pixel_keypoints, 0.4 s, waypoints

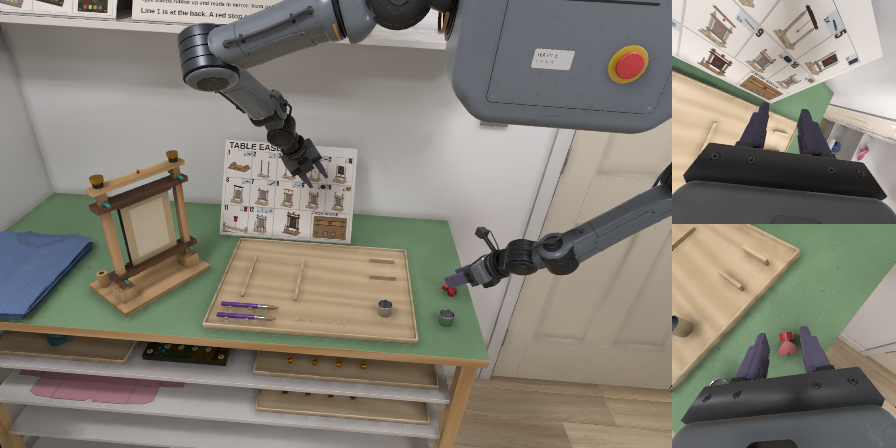R 324 144 1199, -53 32 78, 71 -34 62, 44. L -57 -133 1281, 39 49 78, 84 -54 -7, 41. Base. Camera 1593, 5 -85 -52

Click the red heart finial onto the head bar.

R650581519608602518621588517 L461392500 B500500500
